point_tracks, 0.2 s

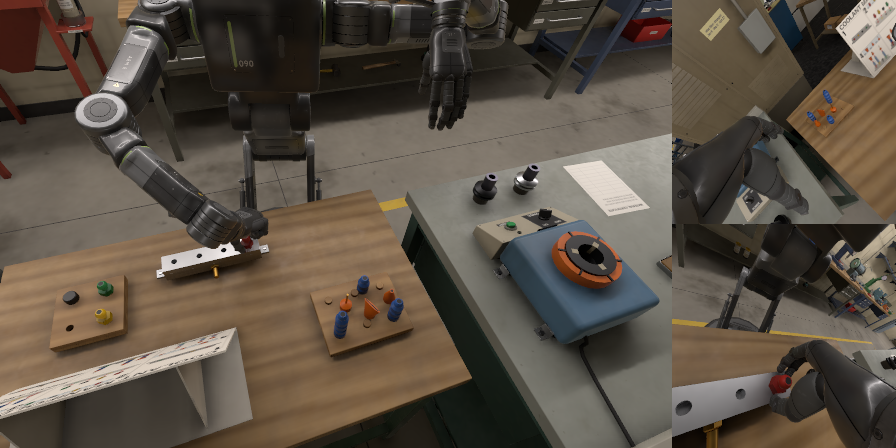R -219 42 903, -5 62 78, 34 -73 60, 35, tips 15 22 124, 24 71 125, 6 71 126, -10 41 64, -21 39 57. L 187 -239 739, -6 62 78, -7 -78 62, 96, tips 15 12 123, 21 -106 124, 4 -106 125, -13 -107 122, -28 -104 102. Base. Camera 1640, 6 -62 -78
0: (238.4, 208.1, 0.809)
1: (240.6, 248.4, 0.887)
2: (251.5, 231.7, 0.919)
3: (0.015, 0.022, 0.124)
4: (0.024, 0.071, 0.125)
5: (0.006, 0.071, 0.126)
6: (-0.010, 0.041, 0.064)
7: (-0.021, 0.039, 0.057)
10: (445.3, 44.7, 0.645)
11: (421.8, 88.3, 0.774)
12: (434.7, 122.0, 0.703)
13: (0.015, 0.012, 0.123)
14: (0.021, -0.106, 0.124)
15: (0.004, -0.106, 0.125)
16: (-0.013, -0.107, 0.122)
17: (-0.028, -0.104, 0.102)
base: (0.000, 0.000, 0.000)

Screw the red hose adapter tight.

0: (238.6, 207.8, 0.810)
1: (245.9, 248.9, 0.886)
2: (245.7, 231.0, 0.920)
4: (0.024, 0.072, 0.125)
6: (-0.010, 0.041, 0.065)
7: (-0.021, 0.040, 0.059)
10: (445.0, 44.5, 0.645)
11: (421.6, 88.1, 0.774)
12: (434.5, 121.9, 0.703)
